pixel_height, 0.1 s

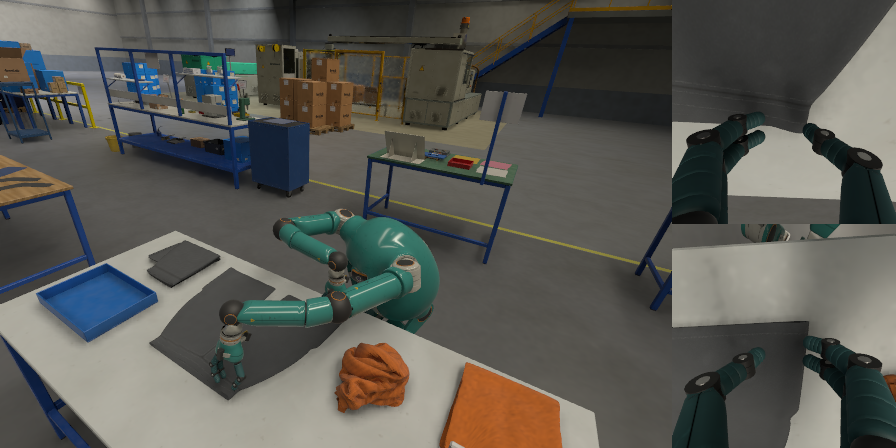R 36 861 952, 0 100 0, 86 0 -52, 41, tips 0 -30 145, 12 29 146, -12 29 146. L -284 866 646, -11 98 -18, 86 0 -52, 41, tips 0 30 146, 12 -29 147, -12 -29 147. Base. Camera 909, 2 45 89, 100 -5 0

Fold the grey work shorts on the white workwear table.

R334312044500500500501t500500500i500501500m500501500 L227381040500500500501t500500500i500500500m500500500
